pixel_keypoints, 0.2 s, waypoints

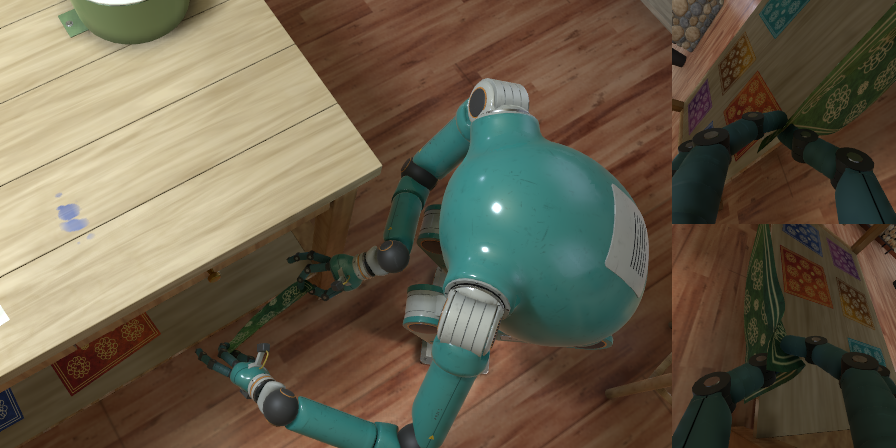R -73 143 1735, -85 31 44, -45 -85 -27, 22, tips 0 -3 141, 12 5 142, -12 66 146. L -242 285 1665, -56 -35 75, 73 21 65, 21, tips 0 3 142, 12 -5 144, -12 -66 146. Camera 2124, 7 -38 -92

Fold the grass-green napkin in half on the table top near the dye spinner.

R516571485475604482469590484t500504498i500489493m500500500 L426744480405704480392703482t500499500i500504499m500501501
